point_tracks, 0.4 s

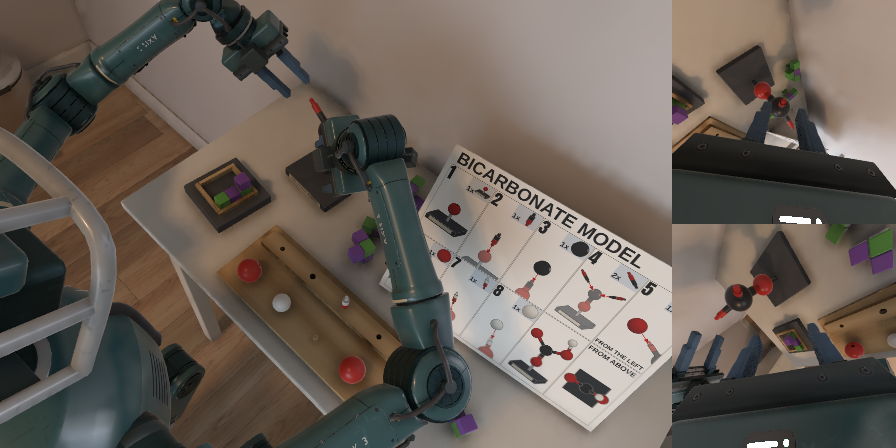R -16 -97 825, -32 4 95, 17 98 2, 64. L -76 -252 889, 62 47 63, 78 -44 -45, 35. Base. Camera 839, 7 -53 -85
0: (350.6, 152.5, 0.712)
1: (321.0, 139.9, 0.824)
2: (329.8, 189.7, 0.826)
10: (243.2, 34.9, 0.814)
11: (304.3, 73.4, 0.877)
12: (281.5, 90.7, 0.901)
base: (0.000, 0.000, 0.000)

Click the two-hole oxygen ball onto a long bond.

0: (332.1, 154.7, 0.713)
1: (295.6, 157.3, 0.824)
2: (317.4, 202.7, 0.820)
10: (243.3, 35.1, 0.814)
11: (304.3, 73.6, 0.877)
12: (281.6, 90.9, 0.902)
